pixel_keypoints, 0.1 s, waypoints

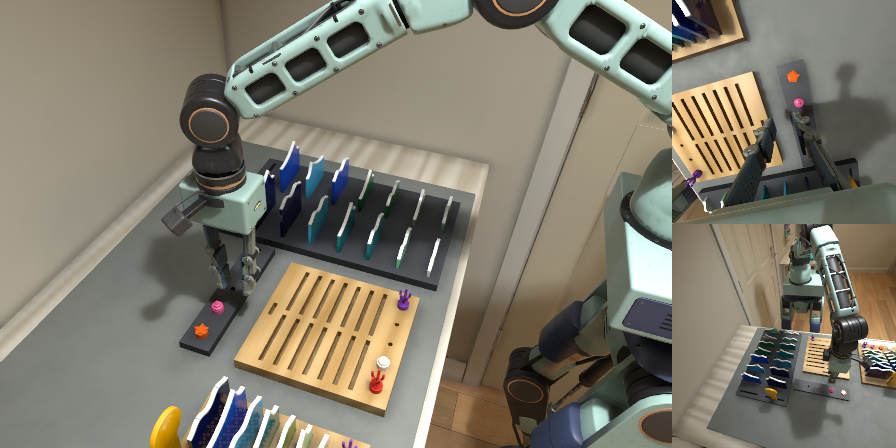R -151 80 802, -2 75 66, -94 -23 23, 30. Base. Camera 688, 4 -76 -65

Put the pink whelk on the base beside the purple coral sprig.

R369493504395589504365577503 B500500500
